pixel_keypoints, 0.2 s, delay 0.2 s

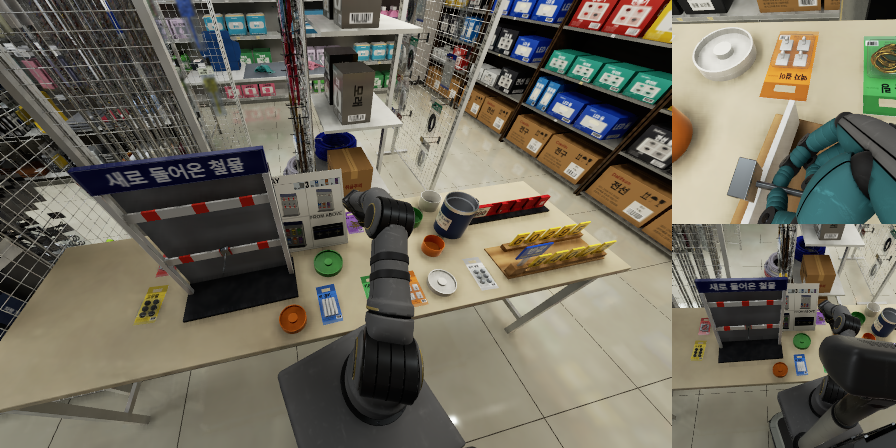R 200 47 902, 65 12 75, 7 97 -22, 0, tips 14 29 90, 17 42 91, 5 38 54. Base. Camera 764, 0 -68 -73

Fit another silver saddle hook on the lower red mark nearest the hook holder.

R532509480548510485549518485t501504499i500496498 B500500500
